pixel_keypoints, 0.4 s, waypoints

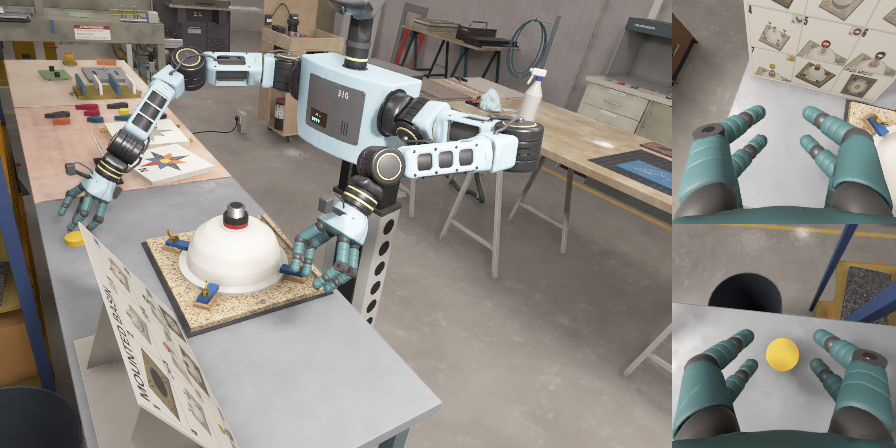R -639 -8 1156, -57 82 1, -64 -45 62, 61, tips 19 -39 131, 19 38 131, -19 38 131, -19 -39 131. L -39 88 803, -52 85 -2, -72 -43 55, 38, tips 18 27 131, 19 -27 131, -19 -27 131, -19 27 130. Base. Camera 712, 13 -86 -50

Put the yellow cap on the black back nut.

R263446498239516500230495496i500500500m500500500r500500500 L513486500466564498487587502t500500500i500500500m500500500r500500500 B500500500
